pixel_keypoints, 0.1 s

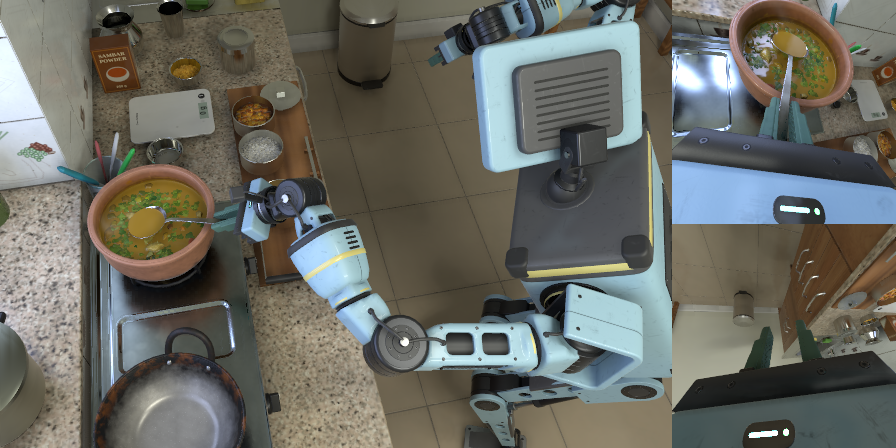R 253 -404 1630, -37 8 93, -81 47 -36, 33. L -227 -5 1313, -79 21 58, 11 -87 47, 14. Base. Camera 2157, 3 -57 -82

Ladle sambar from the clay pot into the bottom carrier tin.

R629227500610245500594258500 L437484511388489498385502503 B500500500
